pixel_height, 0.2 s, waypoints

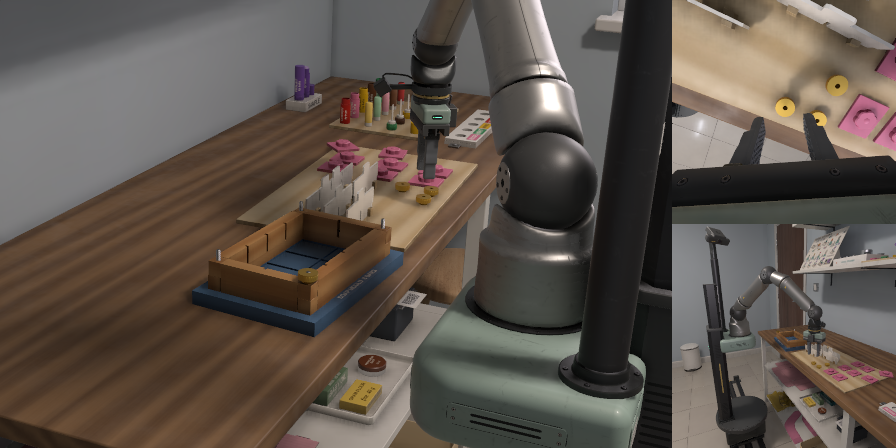R 180 562 1769, 0 100 0, -13 0 99, 42. Base. Camera 639, 1 36 93, 100 -4 0

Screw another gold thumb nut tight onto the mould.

R424172067501500500500 B500500500
